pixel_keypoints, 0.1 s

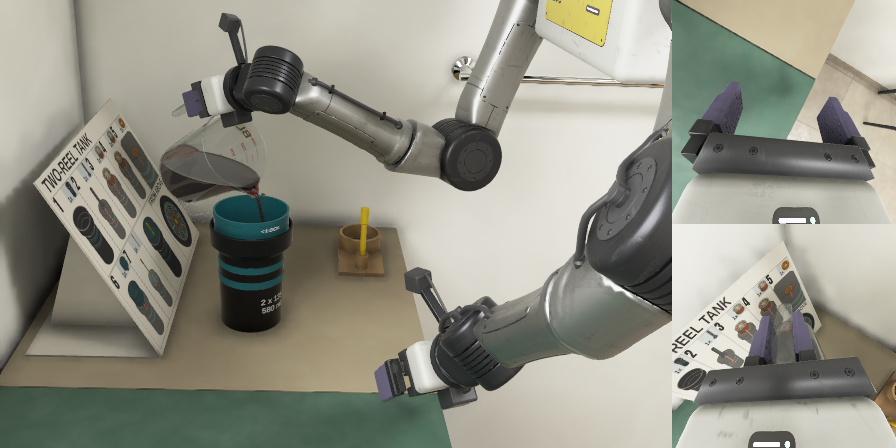R -211 -189 1207, -71 6 70, 66 -28 70, 22. L 107 188 956, -28 37 88, 93 -11 35, 94. Base. Camera 637, 4 -91 -40

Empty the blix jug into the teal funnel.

R414294499360317506369313493 L627693500 B500500500
